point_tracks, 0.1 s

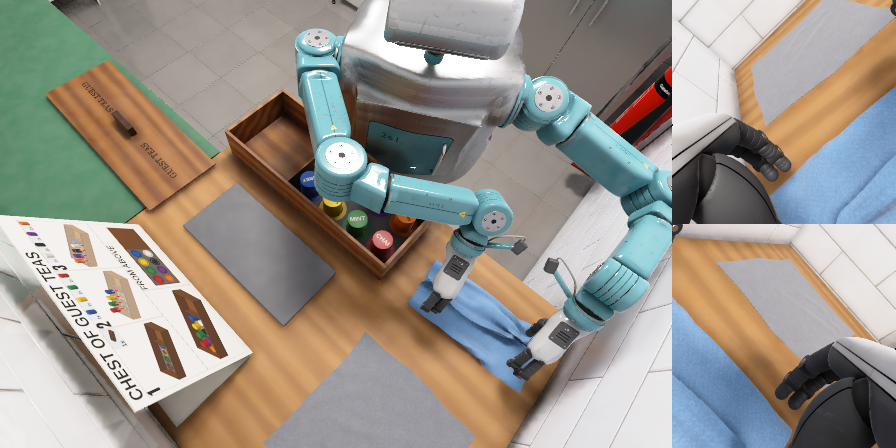R 223 148 814, -3 43 90, -56 74 -37, 53, tips 15 14 124, 21 82 126, 4 83 125. L 379 251 767, -3 44 90, 61 -71 37, 64, tips 15 -9 125, 21 -87 126, 4 -89 125. Base. Camera 844, 3 -43 -90
0: (456.5, 274.5, 0.706)
1: (446.4, 278.1, 0.828)
2: (430.7, 305.7, 0.801)
3: (0.015, 0.014, 0.124)
4: (0.021, 0.082, 0.126)
5: (0.004, 0.083, 0.125)
10: (555.2, 337.3, 0.659)
11: (530.9, 330.2, 0.783)
12: (513.2, 364.5, 0.752)
13: (0.015, -0.009, 0.125)
14: (0.021, -0.087, 0.126)
15: (0.004, -0.089, 0.125)
base: (0.000, 0.000, 0.000)

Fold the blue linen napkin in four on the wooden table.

0: (458.6, 270.2, 0.703)
1: (448.1, 273.8, 0.826)
2: (432.4, 302.7, 0.797)
3: (0.015, 0.012, 0.124)
4: (0.021, 0.083, 0.126)
5: (0.004, 0.082, 0.125)
10: (557.1, 334.5, 0.658)
11: (532.4, 328.2, 0.781)
12: (515.1, 361.8, 0.751)
13: (0.015, -0.009, 0.124)
14: (0.021, -0.084, 0.126)
15: (0.004, -0.084, 0.125)
